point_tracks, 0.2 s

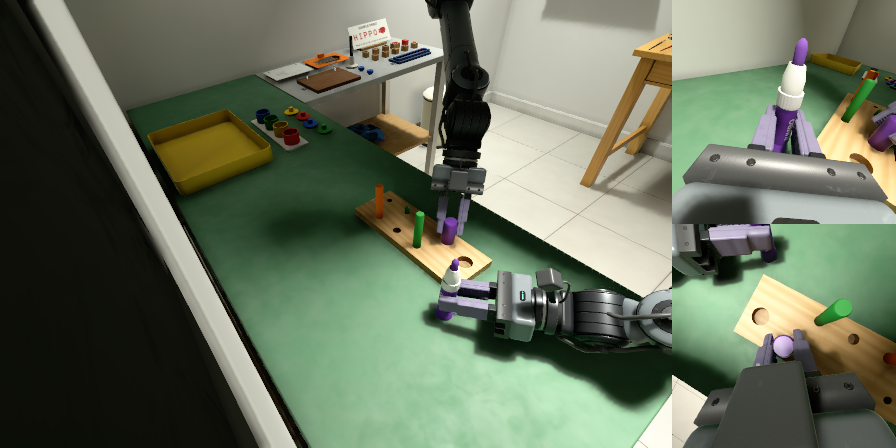R 229 7 680, -9 98 20, -95 -14 27, 27. L 187 119 566, -92 -7 40, 35 -65 68, 25. Base. Camera 535, -8 -74 -67
0: (458.2, 166.4, 0.656)
1: (460.9, 228.3, 0.674)
2: (436.7, 225.0, 0.687)
10: (528.7, 306.4, 0.519)
11: (448.4, 283.8, 0.581)
12: (445.2, 305.0, 0.551)
base: (0.000, 0.000, 0.000)

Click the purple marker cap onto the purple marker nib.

0: (458.3, 166.1, 0.655)
1: (453.9, 227.0, 0.678)
2: (443.6, 225.6, 0.683)
10: (528.9, 306.6, 0.519)
11: (447.8, 289.8, 0.573)
12: (446.3, 299.3, 0.560)
